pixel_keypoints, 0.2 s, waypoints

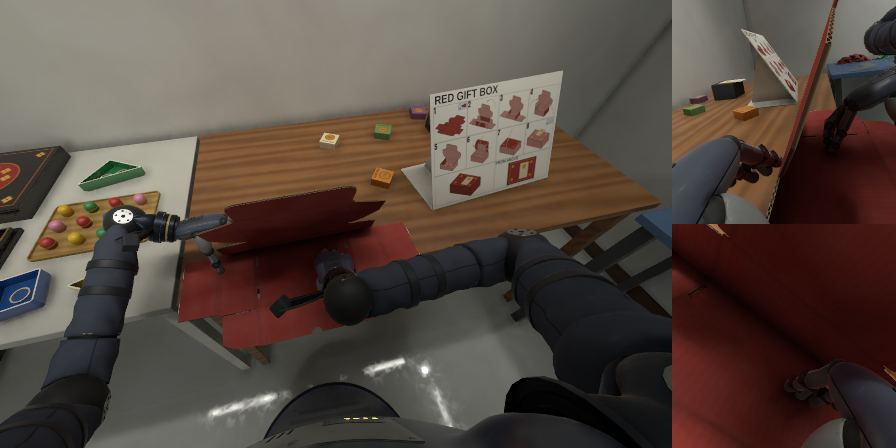R -23 137 601, -2 56 83, -22 -81 54, 96, tips 16 -11 122, 21 106 124, 5 107 125, -13 107 122, -28 104 102. L -223 65 607, 58 68 45, -73 68 -9, 96, tips 15 12 123, 21 -107 124, 4 -107 125, -13 -107 122, -28 -104 102. Base. Head -9 52. Camera 1347, 0 -62 -78

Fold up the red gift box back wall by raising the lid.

R488557521494626514484563512t500504501i500500500m504486503r500500500 L360486504384562514420509520t500500500i500501500m499501500 B500500500 E501500
